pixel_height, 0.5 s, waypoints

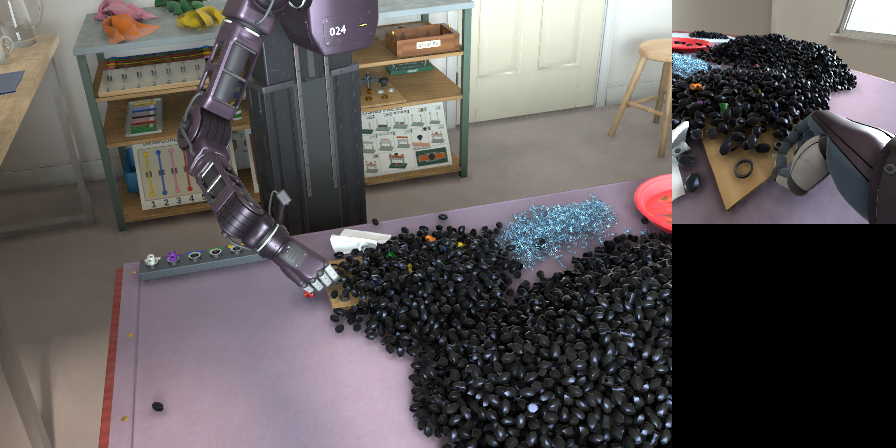R -58 721 1074, 41 84 36, 67 0 -75, 0, tips 15 30 91, 16 44 92, 6 37 55, -8 36 49, -18 34 45. Base. Camera 733, -3 49 87, 100 7 0

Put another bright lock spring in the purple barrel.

R329278016500500500501t500503499i500497498m500500501r500499501l500500500 B500500500
